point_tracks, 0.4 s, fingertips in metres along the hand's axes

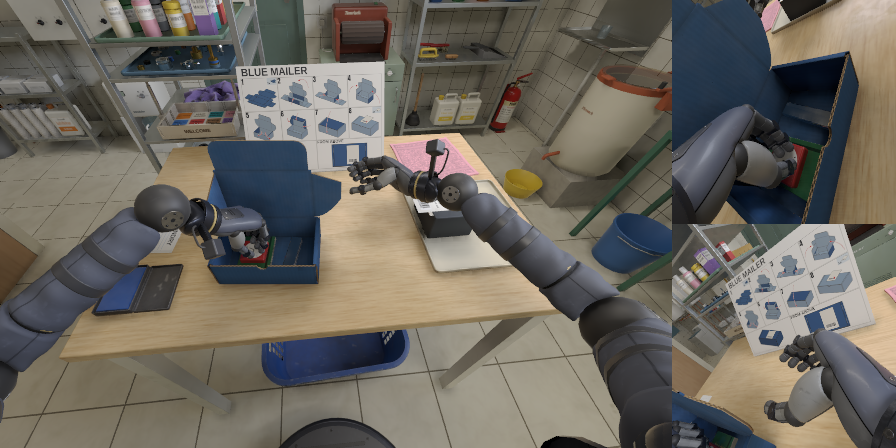R 43 -103 633, -94 23 25, -1 -74 67, 56, tips 15 11 124, 21 82 125, 4 82 125, -12 83 122, -27 85 109. L -179 58 606, 0 66 75, -71 53 -47, 8, tips 15 -35 124, 21 -58 125, 4 -58 125, -13 -59 121, -28 -61 109. Base. Camera 534, 0 -67 -74
0: (405.6, 163.7, 0.603)
1: (354.4, 189.5, 0.608)
2: (352.7, 168.7, 0.659)
3 thumb: (0.015, 0.011, 0.124)
4 index: (0.021, 0.082, 0.125)
5 middle: (0.004, 0.082, 0.125)
6 ring: (-0.012, 0.083, 0.122)
7 little: (-0.027, 0.085, 0.109)
10: (240.1, 211.6, 0.516)
11: (248.8, 252.9, 0.599)
12: (259.4, 245.7, 0.612)
13 thumb: (0.015, -0.035, 0.124)
14 index: (0.021, -0.058, 0.125)
15 middle: (0.004, -0.058, 0.125)
16 ring: (-0.013, -0.059, 0.121)
17 little: (-0.028, -0.061, 0.109)
base: (0.000, 0.000, 0.000)

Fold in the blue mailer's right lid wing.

0: (392.5, 164.6, 0.602)
1: (341.3, 190.4, 0.607)
2: (340.6, 169.5, 0.658)
5 middle: (0.004, 0.083, 0.125)
10: (240.9, 214.5, 0.522)
11: (249.3, 255.3, 0.605)
12: (260.0, 248.0, 0.618)
13 thumb: (0.016, -0.035, 0.125)
14 index: (0.021, -0.059, 0.125)
15 middle: (0.004, -0.058, 0.126)
